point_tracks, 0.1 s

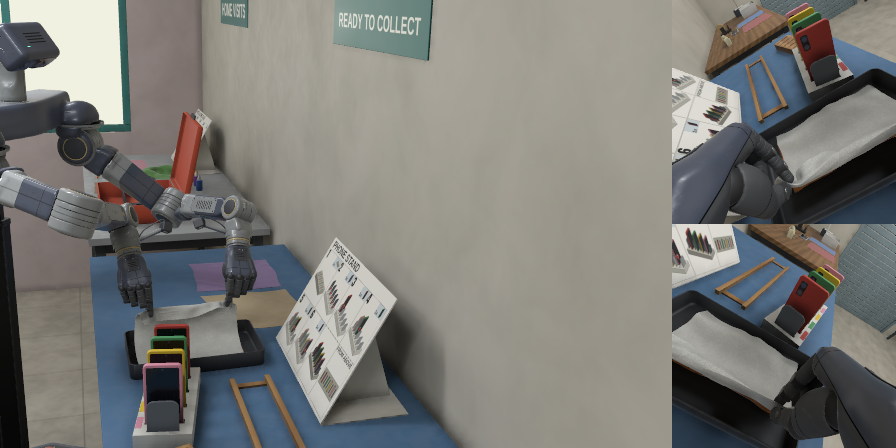R -449 209 1802, 13 94 32, 32 27 -91, 0, tips 15 38 125, 16 53 126, 6 45 63, -10 43 56, -22 42 51. L -269 192 1861, -20 96 21, -32 -27 91, 0, tips 9 -42 122, 17 -51 123, 7 -45 63, -10 -43 56, -22 -42 51. Base. Camera 820, 4 -96 -28
0: (137.4, 263.8, 1.763)
1: (147.9, 308.1, 1.811)
2: (148.7, 311.2, 1.793)
3: (0.015, 0.038, 0.125)
4: (0.016, 0.053, 0.126)
5: (0.006, 0.045, 0.063)
6: (-0.010, 0.043, 0.056)
7: (-0.022, 0.042, 0.051)
10: (235.2, 254.7, 1.836)
11: (226.1, 299.0, 1.870)
12: (227.6, 301.9, 1.852)
13: (0.009, -0.042, 0.122)
14: (0.017, -0.051, 0.123)
15: (0.007, -0.045, 0.063)
16: (-0.010, -0.043, 0.056)
17: (-0.022, -0.042, 0.051)
base: (0.000, 0.000, 0.000)

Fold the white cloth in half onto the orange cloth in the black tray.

0: (137.5, 264.8, 1.766)
1: (148.0, 308.7, 1.815)
2: (148.8, 311.9, 1.797)
3: (0.016, 0.052, 0.120)
4: (0.019, 0.038, 0.120)
6: (-0.010, 0.042, 0.056)
10: (234.6, 255.8, 1.840)
11: (225.5, 299.9, 1.875)
12: (227.1, 302.8, 1.857)
13: (0.019, -0.070, 0.108)
14: (0.023, -0.026, 0.108)
